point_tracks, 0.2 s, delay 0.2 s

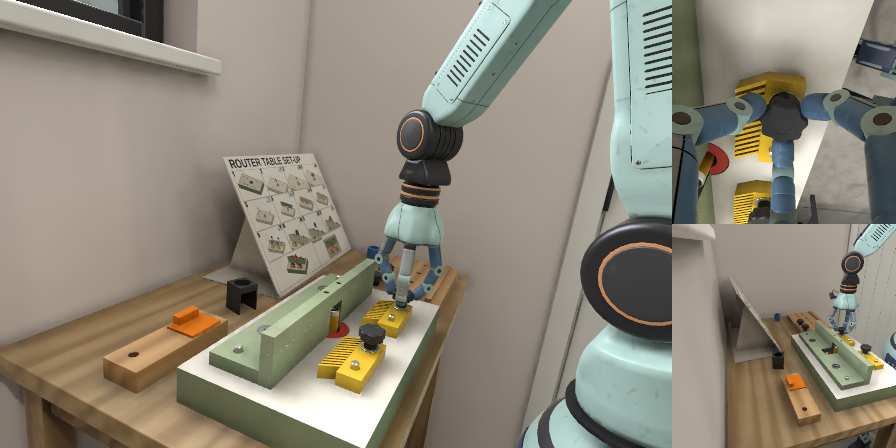R 111 112 657, -11 97 23, 70 24 -67, 30, tips 0 -23 146, 19 11 145, -21 11 145. Base. Camera 312, 10 -97 -23
0: (414.5, 220.5, 0.629)
1: (390.7, 285.8, 0.674)
2: (415.5, 296.7, 0.640)
3: (0.000, -0.023, 0.146)
4: (0.019, 0.011, 0.145)
5: (-0.021, 0.011, 0.145)
base: (0.000, 0.000, 0.000)

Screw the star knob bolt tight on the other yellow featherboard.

0: (414.5, 219.9, 0.629)
1: (389.1, 284.5, 0.676)
2: (417.5, 297.0, 0.637)
3: (0.000, -0.027, 0.146)
4: (0.023, 0.013, 0.145)
5: (-0.024, 0.012, 0.146)
